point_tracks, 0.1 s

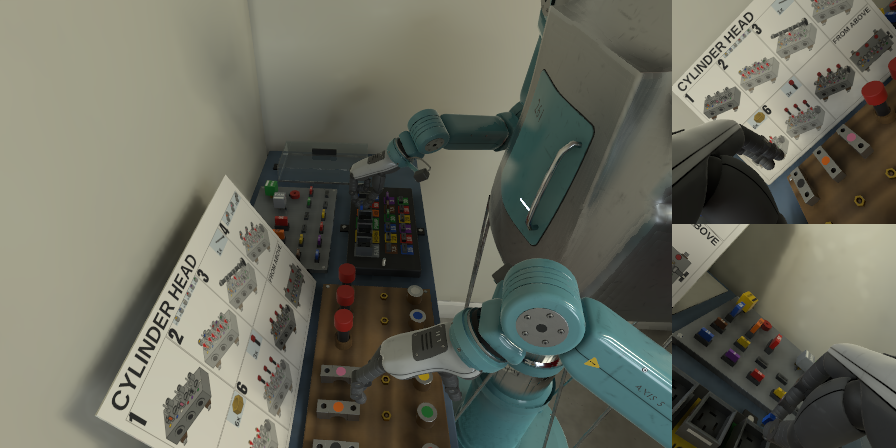R 61 -49 951, -10 75 65, -98 -19 7, 0, tips 15 40 124, 16 56 125, 7 45 63. L 91 211 525, 3 77 64, 100 3 -8, 96, tips 15 12 123, 21 -106 124, 4 -106 125. Base. Camera 647, 0 -77 -64
0: (369.2, 157.2, 0.872)
1: (365.7, 202.6, 0.950)
2: (357.1, 201.0, 0.951)
3: (0.015, 0.040, 0.124)
4: (0.016, 0.056, 0.125)
5: (0.007, 0.045, 0.063)
10: (415.8, 333.0, 0.448)
11: (453.4, 392.0, 0.520)
12: (361.2, 386.6, 0.530)
13: (0.015, 0.012, 0.123)
14: (0.021, -0.106, 0.124)
15: (0.004, -0.106, 0.125)
base: (0.000, 0.000, 0.000)

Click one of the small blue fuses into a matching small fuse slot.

0: (390.5, 161.7, 0.864)
1: (385.4, 207.1, 0.941)
2: (376.7, 205.5, 0.943)
3: (0.016, 0.048, 0.122)
4: (0.017, 0.049, 0.123)
10: (415.6, 333.2, 0.448)
11: (453.2, 392.1, 0.521)
12: (361.0, 386.7, 0.530)
